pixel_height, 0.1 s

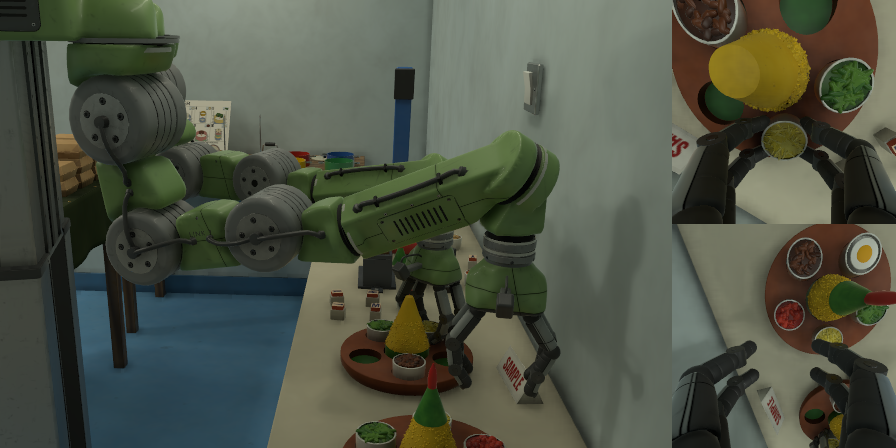R 203 400 735, 0 100 0, -97 0 23, 60, tips 18 -38 147, 18 39 146, -18 39 146, -18 -38 146. L 163 478 1031, 0 100 0, -65 0 76, 32, tips 18 24 146, 18 -23 146, -18 -23 146, -18 24 146. Base. Camera 514, 0 28 96, 100 -1 0

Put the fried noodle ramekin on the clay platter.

R497374114500500500499t500500500i500500500m500500500r500500500 L429328036500500500485t500494498i500509498m501509498r501490497 B500500500
